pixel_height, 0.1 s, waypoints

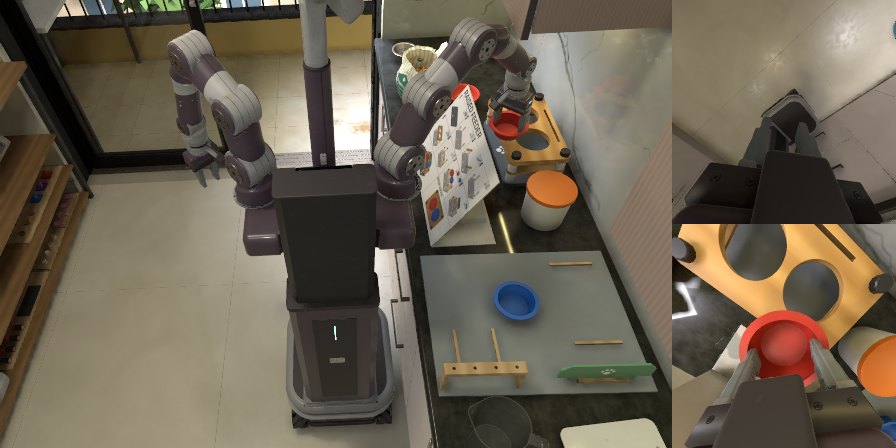R 490 1066 1278, 8 99 9, 76 0 -65, 72. L -435 1149 1155, 0 100 0, 75 0 67, 36. Base. Camera 1260, -3 77 64, 100 4 0

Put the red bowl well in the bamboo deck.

R508122193500500500507 L208178110 B509500500
